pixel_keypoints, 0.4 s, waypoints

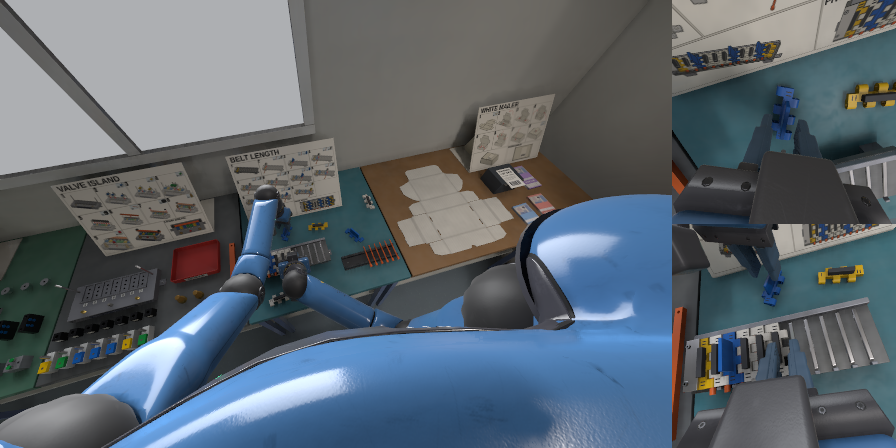R -155 121 819, -22 -18 96, 96 -19 19, 15. L -215 6 925, 3 43 90, 98 16 -11, 30. Base. Camera 848, 0 -53 -85

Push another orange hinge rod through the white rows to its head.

R486554496478550501487547500 L442480532455506522443503521 B500500500
